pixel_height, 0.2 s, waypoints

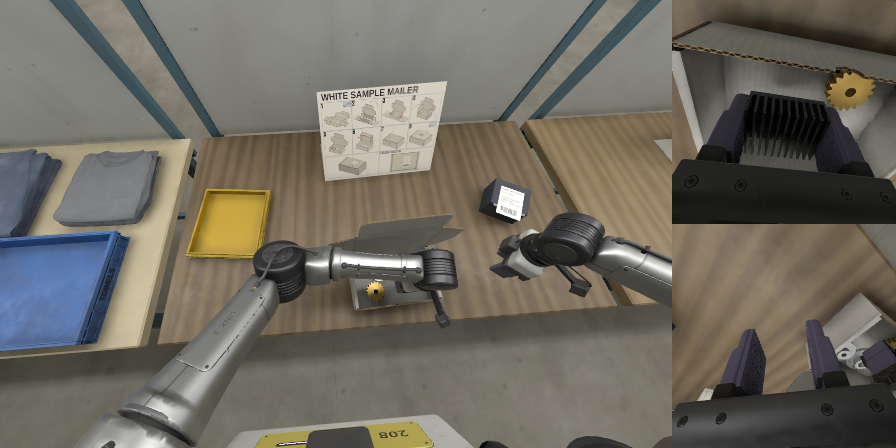R 420 551 138, 1 100 0, -61 0 -79, 40. L 210 641 102, -1 100 0, -99 -1 -12, 59. Base. Head -4 66. Camera 734, 0 91 41, 100 0 0

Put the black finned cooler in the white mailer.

R502262182500500500500 L407285048501500499490 B500500500
